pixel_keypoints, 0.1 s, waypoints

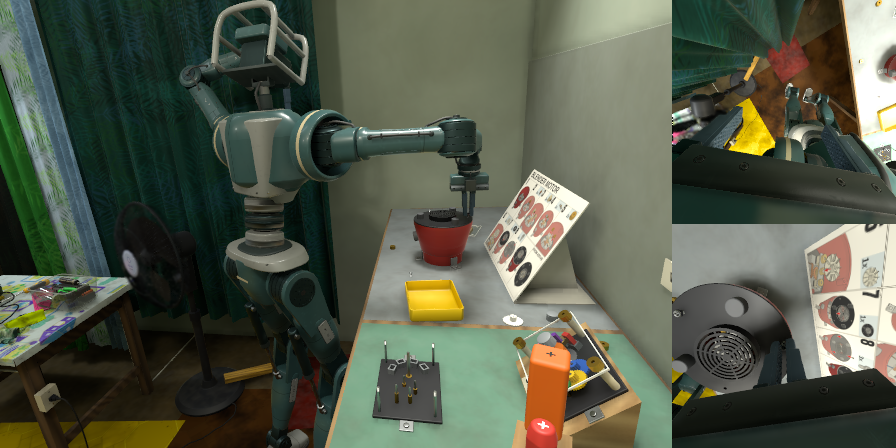R 419 -39 1250, 8 95 31, 98 -2 -19, 8. L -212 -424 1439, 8 95 30, 68 17 -71, 110. Base. Camera 541, -8 -95 -30

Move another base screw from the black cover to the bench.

R631423500627478498633478501 L437274500 B500500500
